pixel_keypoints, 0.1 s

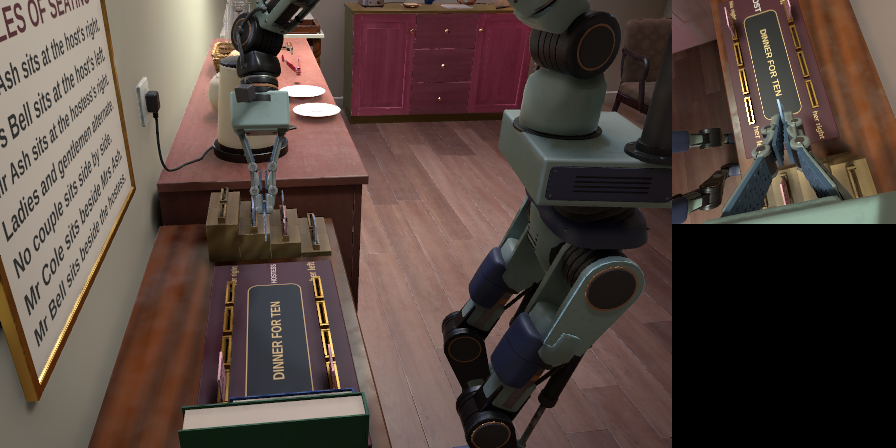R -120 -36 944, 4 100 -1, -99 4 -11, 2. Base. Camera 483, 1 -89 -46

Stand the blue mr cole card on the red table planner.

R439386460448496460437496460 B500500500
